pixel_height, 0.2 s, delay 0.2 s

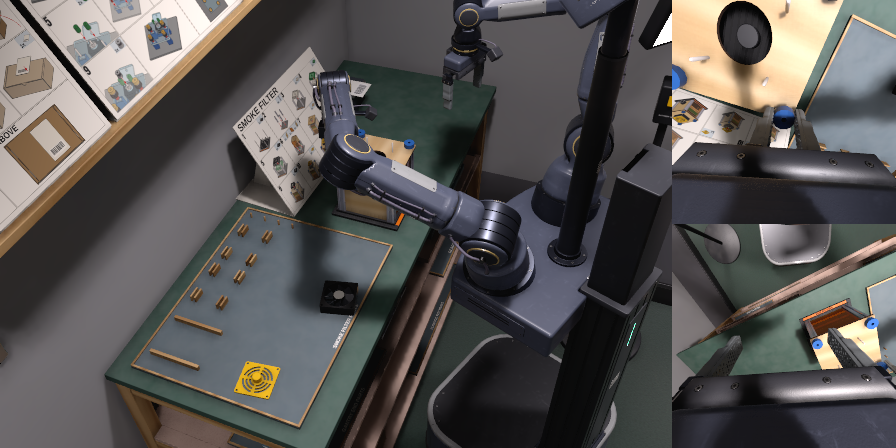R 246 1018 1482, 0 100 0, -69 0 -73, 110. L -68 1160 1422, 0 100 -1, -15 -1 -99, 26. Base. Camera 1345, -5 70 71, 100 7 0

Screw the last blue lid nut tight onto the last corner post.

R462092328 L339162174500500500474 B500500500
